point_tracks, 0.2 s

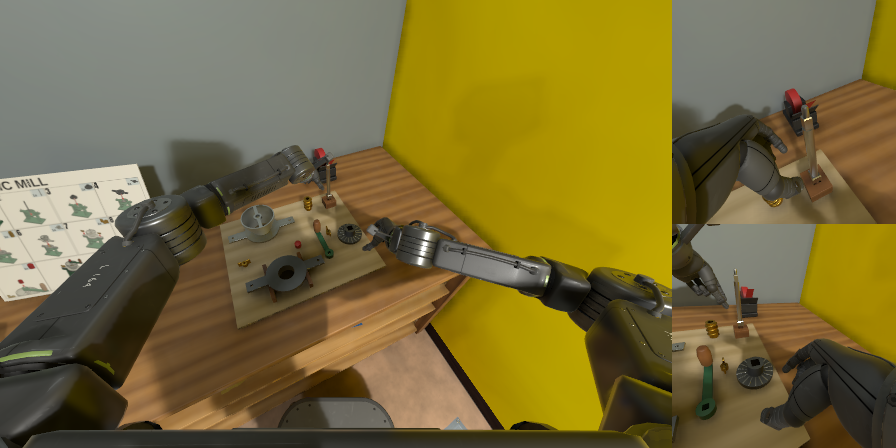R 89 39 625, -49 42 76, 35 -71 61, 34, tips 13 7 105, 13 71 105, 5 37 62, -8 34 56, -18 33 50. L -55 -132 747, 40 46 79, 41 68 -60, 22, tips 13 -15 104, 13 -63 105, 5 -37 62, -8 -34 56, -18 -33 50. Base. Head 0 49. Camera 596, 0 -66 -76
0: (399.8, 218.1, 0.533)
1: (365.5, 245.2, 0.608)
2: (370.9, 230.2, 0.641)
3: (0.013, 0.007, 0.105)
4: (0.013, 0.071, 0.105)
5: (0.005, 0.037, 0.062)
6: (-0.008, 0.034, 0.056)
7: (-0.018, 0.033, 0.050)
10: (298.1, 156.1, 0.651)
11: (320.3, 185.6, 0.734)
12: (315.5, 177.9, 0.759)
13: (0.013, -0.015, 0.104)
14: (0.013, -0.063, 0.105)
15: (0.005, -0.037, 0.062)
16: (-0.008, -0.034, 0.056)
17: (-0.018, -0.033, 0.050)
base: (0.000, 0.000, 0.000)
head: (0.000, 0.850)

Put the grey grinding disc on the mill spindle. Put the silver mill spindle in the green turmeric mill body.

0: (395.0, 206.2, 0.559)
1: (362.5, 233.4, 0.634)
2: (367.9, 219.6, 0.667)
5: (0.005, 0.037, 0.063)
7: (-0.017, 0.033, 0.050)
10: (298.1, 156.1, 0.650)
11: (320.5, 185.3, 0.734)
12: (315.4, 177.6, 0.759)
13: (0.012, -0.015, 0.104)
15: (0.006, -0.037, 0.063)
16: (-0.008, -0.033, 0.056)
head: (0.002, 0.850)
